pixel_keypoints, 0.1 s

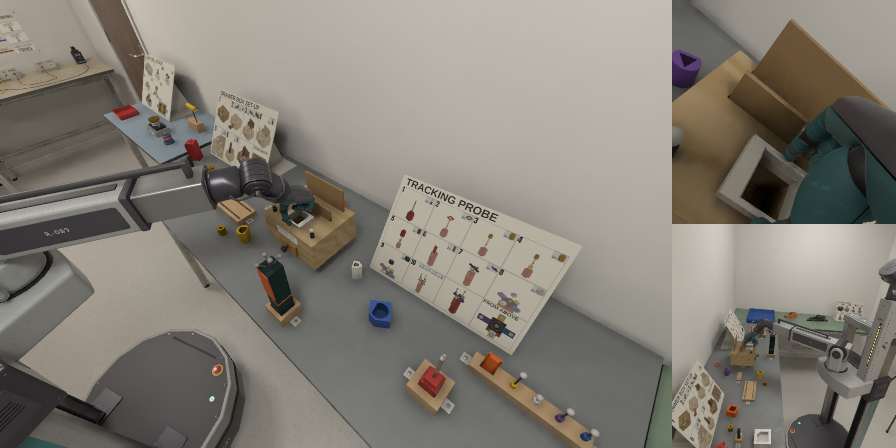R -110 -26 889, 3 72 70, 69 -52 50, 29, tips 15 12 122, 15 79 123, 7 32 70, -8 28 64, -17 31 56. Base. Camera 756, -6 -71 -70

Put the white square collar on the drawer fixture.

R457436500457491502467480497t500499500i499501500m500500500r500500501l501500501
